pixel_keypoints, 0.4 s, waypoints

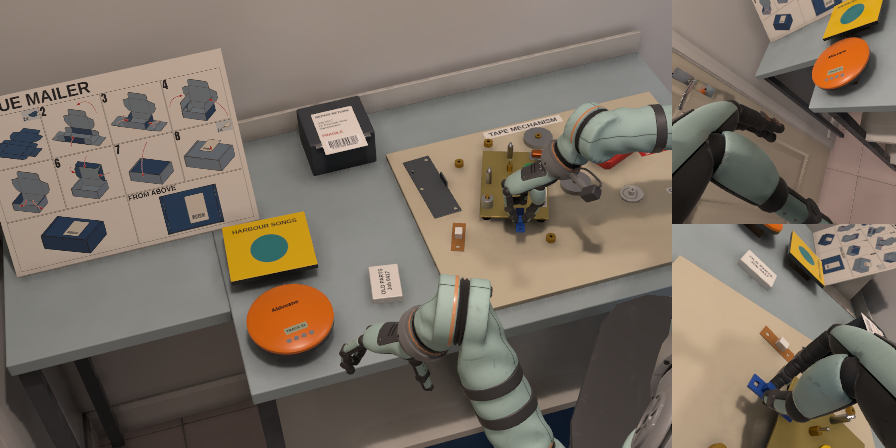R 297 -11 1603, 7 69 72, -99 -7 16, 0, tips 13 32 104, 14 46 105, 5 37 53. L 67 187 1251, 8 70 71, 91 23 -33, 81, tips 13 10 103, 18 -89 104, 3 -89 105. Base. Camera 1222, -8 -70 -71

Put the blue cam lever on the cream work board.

R682444505682524505670522505t501510497i502489496m500500501 L548630500590736500516703500 B500500500
